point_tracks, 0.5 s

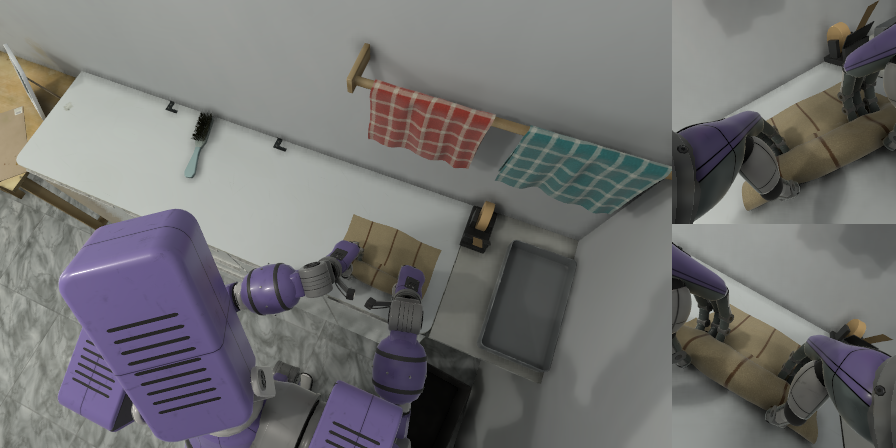R 173 163 1158, -4 29 96, 39 -88 28, 39, tips 16 11 125, 21 66 125, 4 64 126, -13 61 122. L 51 115 1188, 22 38 90, -39 88 -28, 42, tips 14 -16 124, 22 -71 126, 4 -73 126, -13 -66 122. Base. Camera 1965, -8 -36 -93
0: (407.9, 276.1, 1.043)
1: (395.2, 293.8, 1.150)
2: (402.9, 273.7, 1.166)
3: (0.016, 0.011, 0.125)
4: (0.021, 0.066, 0.125)
5: (0.004, 0.064, 0.126)
6: (-0.013, 0.061, 0.122)
10: (344.7, 250.4, 1.081)
11: (349.1, 274.6, 1.180)
12: (357.6, 254.5, 1.197)
13: (0.014, -0.016, 0.124)
14: (0.022, -0.071, 0.126)
15: (0.004, -0.073, 0.126)
16: (-0.013, -0.066, 0.122)
base: (0.000, 0.000, 0.000)

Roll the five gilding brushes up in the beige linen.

0: (407.8, 276.0, 1.041)
1: (394.2, 295.9, 1.142)
2: (399.9, 281.4, 1.159)
3: (0.015, 0.022, 0.124)
4: (0.021, 0.062, 0.124)
5: (0.004, 0.059, 0.124)
6: (-0.012, 0.059, 0.122)
10: (344.4, 250.9, 1.078)
11: (347.8, 277.2, 1.172)
12: (354.4, 262.4, 1.190)
13: (0.016, -0.028, 0.123)
14: (0.021, -0.066, 0.125)
15: (0.004, -0.069, 0.125)
16: (-0.013, -0.065, 0.122)
